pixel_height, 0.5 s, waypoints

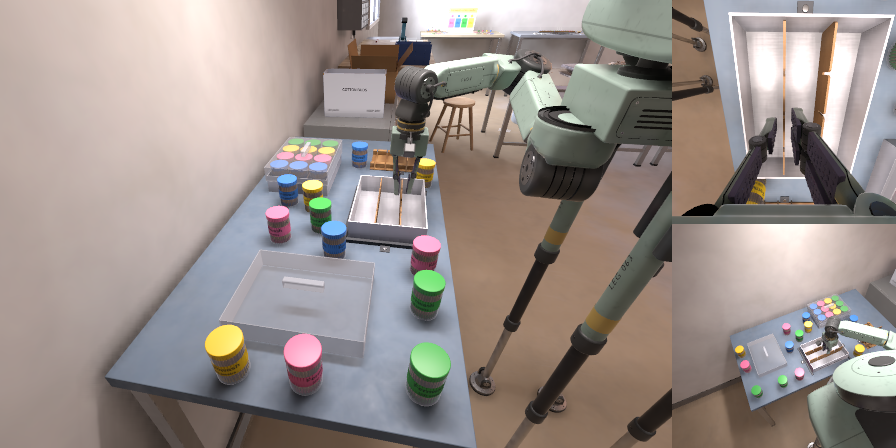R 168 411 746, -1 100 0, -98 -1 18, 18. Base. Camera 506, -1 58 82, 100 1 0

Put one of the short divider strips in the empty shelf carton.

R409158127500500500500 B500500500
